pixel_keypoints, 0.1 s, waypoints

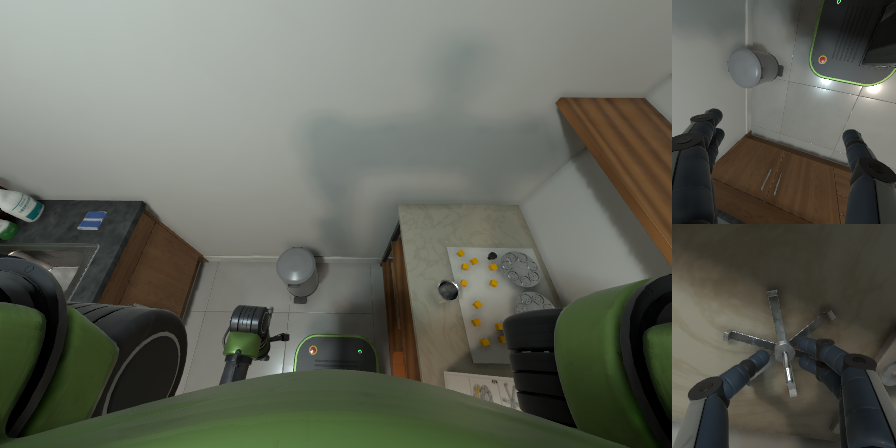R 746 596 776, -4 44 90, -38 -84 39, 31, tips 0 -25 145, 12 23 147, -12 23 147. L -228 361 794, -8 23 97, 4 97 -23, 126, tips 0 75 145, 12 -74 147, -12 -74 147. Base. Camera 1813, 0 -50 -87

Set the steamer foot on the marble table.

R763789507734789504719757509t500500500i500501500m500501500 L422674500430698500431627500i500500500m500500500 B500500500
